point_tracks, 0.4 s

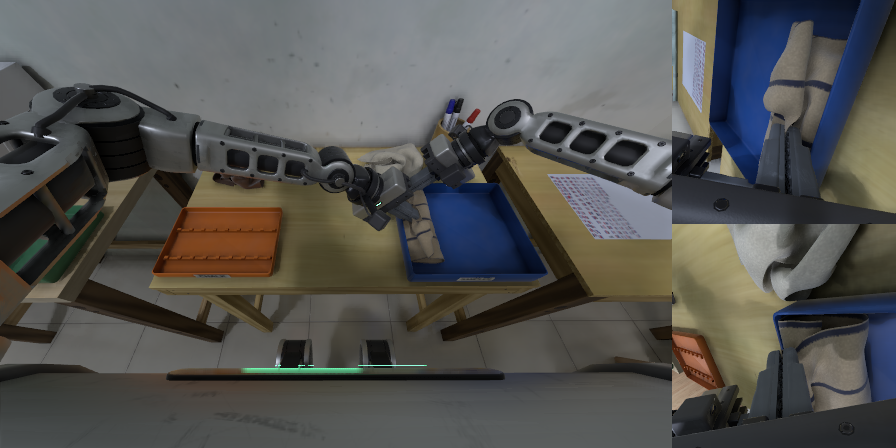R 166 -82 517, -64 43 64, 77 36 53, 2. L 161 -19 479, 79 34 51, -62 44 65, 2. Base. Head 0 56. Camera 445, 0 -56 -83
0: (458.5, 154.9, 0.440)
1: (404.2, 185.4, 0.511)
2: (409.9, 189.6, 0.522)
10: (370.5, 190.7, 0.417)
11: (405.9, 216.3, 0.486)
12: (414.5, 211.5, 0.471)
base: (0.000, 0.000, 0.000)
head: (-0.001, 0.980)

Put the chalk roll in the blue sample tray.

0: (460.0, 160.1, 0.447)
1: (403.7, 186.6, 0.511)
2: (408.1, 190.9, 0.523)
10: (370.9, 191.1, 0.416)
11: (406.8, 216.6, 0.484)
12: (414.7, 212.3, 0.471)
head: (-0.003, 0.978)
